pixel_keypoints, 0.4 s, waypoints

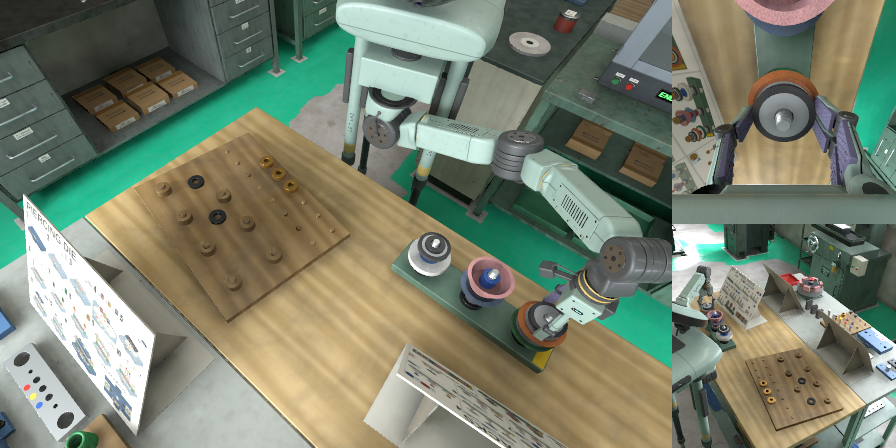R 435 192 742, -5 57 82, 64 -62 46, 73. Base. Camera 835, 5 -57 -82

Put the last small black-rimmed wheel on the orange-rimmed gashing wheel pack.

R746603500701668495719611504 B500500500
